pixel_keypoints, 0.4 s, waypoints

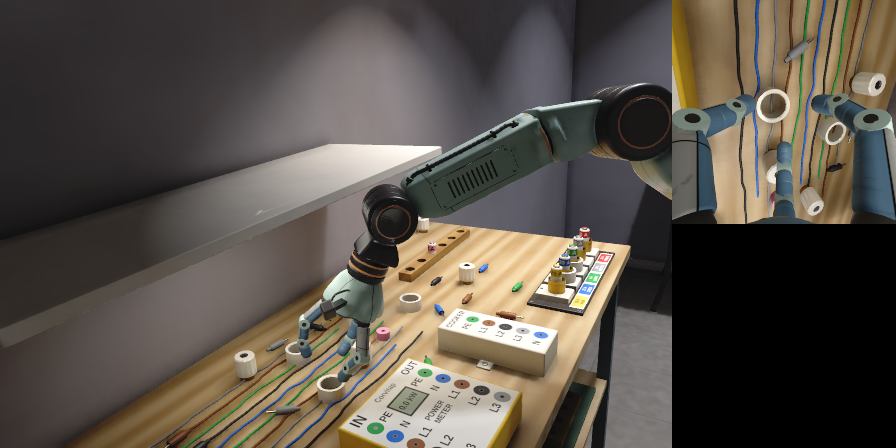R -6 210 812, -33 90 30, -47 -43 77, 63, tips 0 -40 147, 34 20 147, -34 20 147. Base. Camera 514, -9 -95 -30

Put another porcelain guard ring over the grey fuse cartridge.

R518606500502727501481680497t500500500i500500500m500500500 B500500500
